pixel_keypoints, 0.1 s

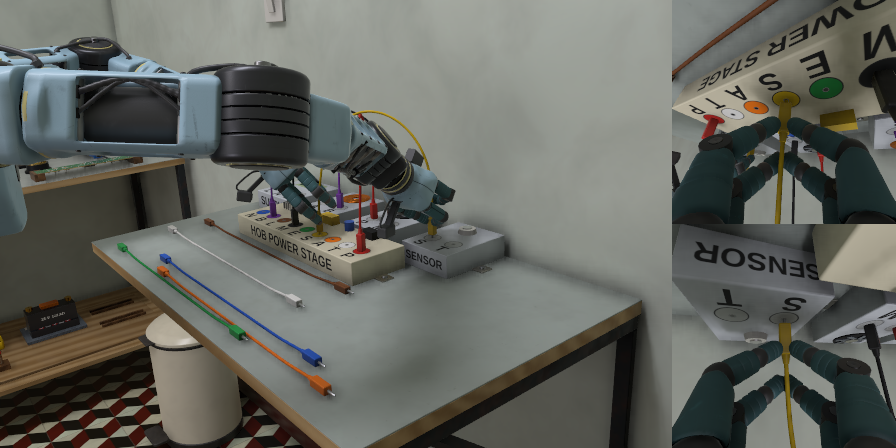R 162 -24 1058, 53 34 78, -78 -18 60, 4, tips 19 -8 129, 19 12 131, -19 4 130, -19 -5 130. L -23 -26 1117, 69 68 23, -9 -23 97, 4, tips 18 10 129, 19 -10 130, -19 -5 128, -19 4 128. Base. Camera 1199, -7 -95 -30

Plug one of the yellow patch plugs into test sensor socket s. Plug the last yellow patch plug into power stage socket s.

R566447505603490506593486503t500528481i500455459m500460461r500540463 L439414503487484501488488506t500472483i501544459m500537468r500464467 B500500500
